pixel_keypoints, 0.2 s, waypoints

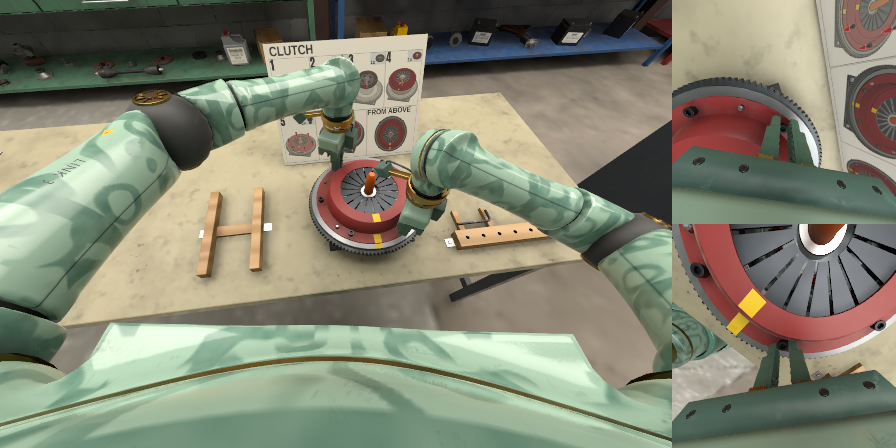R 157 6 508, 0 49 87, 40 -80 45, 14. L 3 -162 601, 0 48 88, 39 -81 44, 12. Base. Camera 528, 0 -49 -87

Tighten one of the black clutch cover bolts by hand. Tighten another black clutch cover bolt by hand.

R585456497565508505570498490 L500350501503404496498412505 B500500500
